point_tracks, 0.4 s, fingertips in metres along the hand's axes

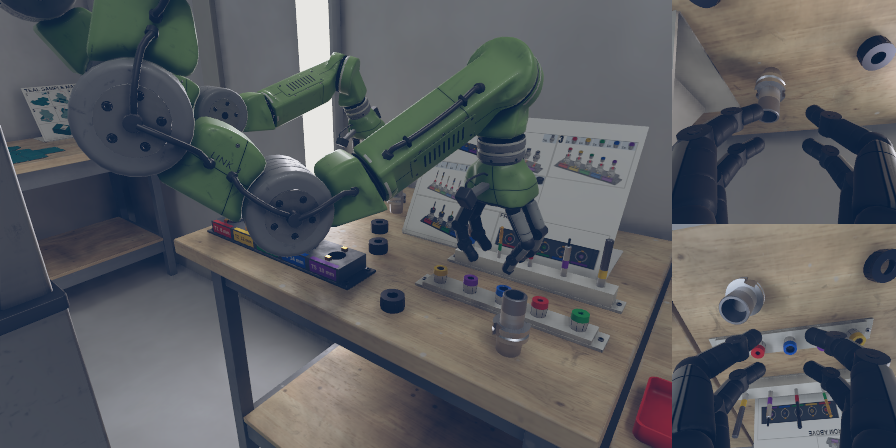R 237 43 654, 13 88 46, -67 -26 69, 40, tips 18 -28 146, 18 28 147, -18 27 147, -18 -27 146. L 115 -158 1130, 40 69 60, -61 -28 74, 39, tips 19 27 147, 18 -27 146, -18 -27 146, -18 27 146. Base. Camera 425, -4 -92 -38
0: (498.7, 177.1, 0.598)
1: (514.9, 258.6, 0.633)
2: (477.7, 246.1, 0.675)
3 thumb: (0.018, -0.028, 0.146)
4 index: (0.018, 0.028, 0.147)
5 middle: (-0.018, 0.027, 0.147)
6 ring: (-0.018, -0.027, 0.146)
10: (363.0, 122.0, 1.058)
11: (372.4, 159.1, 1.152)
12: (388.3, 163.1, 1.108)
13 thumb: (0.019, 0.027, 0.147)
14 index: (0.018, -0.027, 0.146)
15 middle: (-0.018, -0.027, 0.146)
16 ring: (-0.018, 0.027, 0.146)
base: (0.000, 0.000, 0.000)

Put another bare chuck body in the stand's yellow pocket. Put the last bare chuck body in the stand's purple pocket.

0: (529.6, 189.4, 0.553)
1: (546.0, 278.1, 0.583)
2: (507.3, 261.8, 0.629)
10: (385.6, 125.3, 1.064)
11: (390.3, 159.6, 1.165)
12: (409.4, 162.8, 1.128)
14 index: (0.018, -0.027, 0.147)
